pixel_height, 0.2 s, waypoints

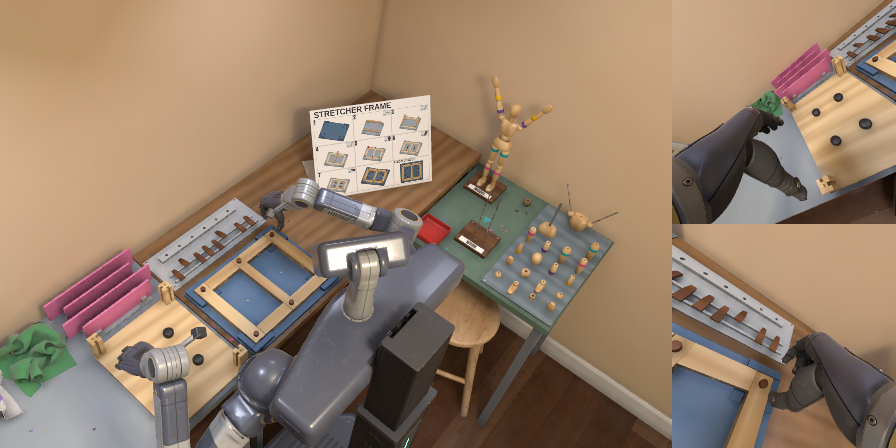R -66 1509 1294, -2 100 -2, -70 0 71, 33, tips 15 13 125, 15 78 126, 6 44 74, -10 41 66, -21 40 59. L -304 1367 699, 0 100 0, 76 0 -64, 96, tips 15 12 123, 21 -106 124, 4 -106 125, -13 -107 122, -28 -104 102. Base. Camera 1571, 7 76 65, 100 -9 0

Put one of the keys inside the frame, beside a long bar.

R265218062498539503487t500509500i500489500m500500500r500500500l500500500 L150372203 B500500500
